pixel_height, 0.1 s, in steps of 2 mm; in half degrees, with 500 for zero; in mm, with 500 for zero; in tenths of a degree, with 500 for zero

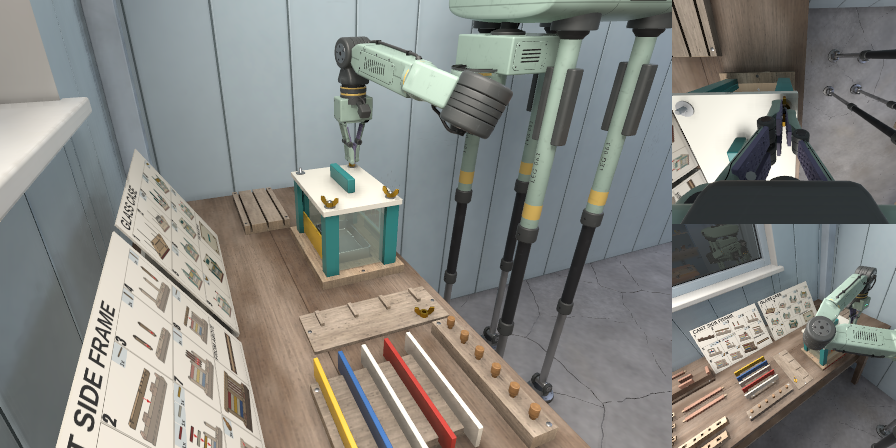R 40 316 1014, 0 100 0, 95 0 32, 3. Base. Camera 1252, 0 45 89, 100 1 0

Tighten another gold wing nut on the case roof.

R351155468500528500497 B500500500
